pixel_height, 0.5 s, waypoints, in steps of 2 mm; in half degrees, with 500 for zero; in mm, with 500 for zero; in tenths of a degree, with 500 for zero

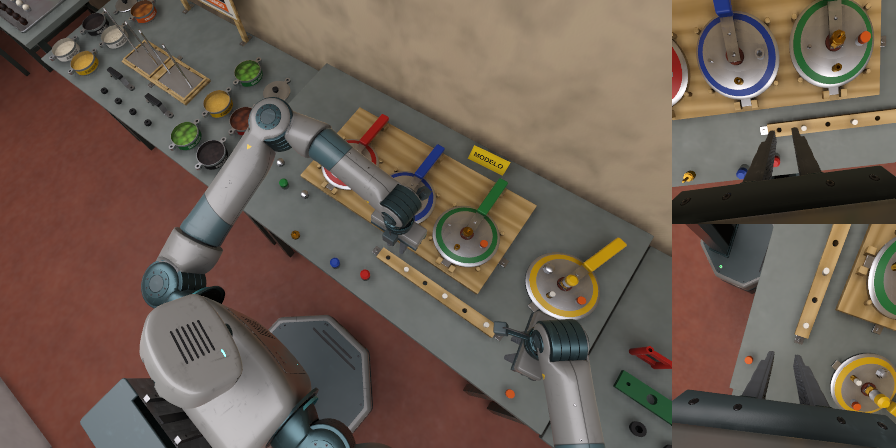R 304 999 59, 0 100 0, 48 0 88, 36. L 44 998 332, 0 100 0, 80 0 -60, 29. Base. Camera 1961, -11 92 37, 99 12 0

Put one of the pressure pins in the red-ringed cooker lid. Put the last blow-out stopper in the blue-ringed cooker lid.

R526397475500502500500 L407265464499501500500 B500500500
